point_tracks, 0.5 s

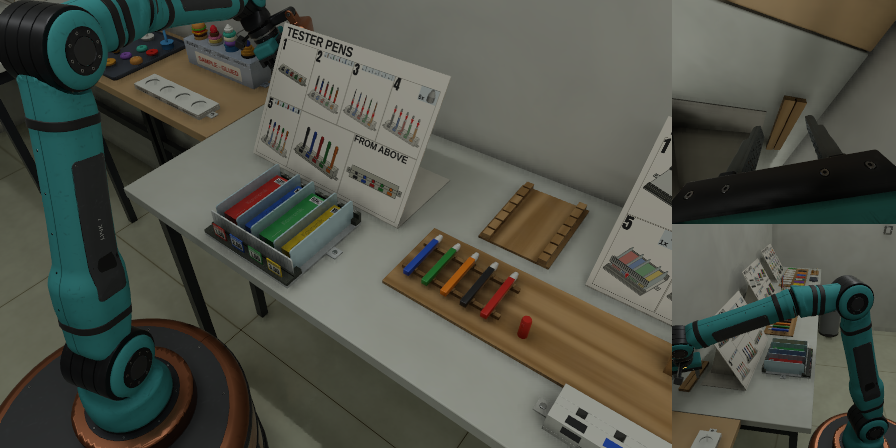R -108 -362 1345, 47 71 52, 21 -67 71, 58. Base. Camera 734, -5 -73 -68
0: (266.4, 36.6, 1.283)
1: (287.9, 86.7, 1.317)
2: (296.3, 71.8, 1.373)
base: (0.000, 0.000, 0.000)

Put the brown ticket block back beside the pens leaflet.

0: (211.4, 37.3, 1.192)
1: (242.8, 86.7, 1.248)
2: (237.8, 71.7, 1.304)
